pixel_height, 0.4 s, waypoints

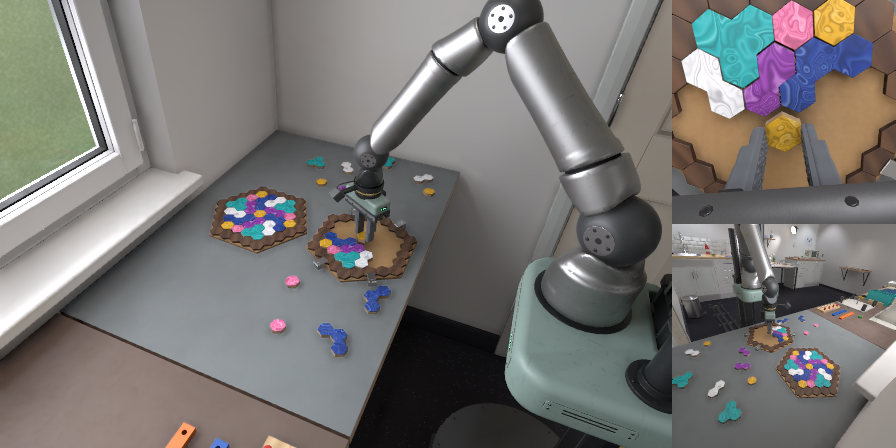R 89 708 869, 0 100 0, -60 0 80, 28. Base. Camera 748, 2 62 79, 100 -3 0

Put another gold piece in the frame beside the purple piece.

R363233036500500500491 B500500500
